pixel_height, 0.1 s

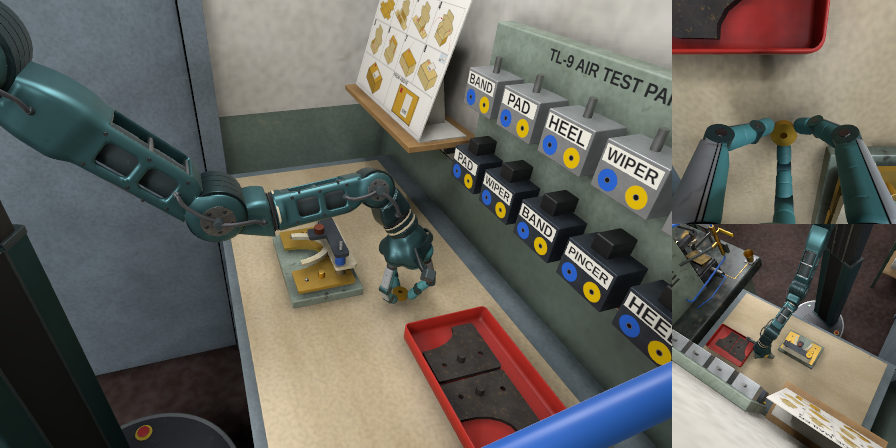R 136 614 647, 0 100 1, -97 0 23, 27, tips 0 -22 152, 19 11 151, -18 10 151. Base. Camera 655, 1 57 82, 100 -1 0

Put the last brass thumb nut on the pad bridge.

R397276077500497500485t500505498i493496496m507496497 B500500500
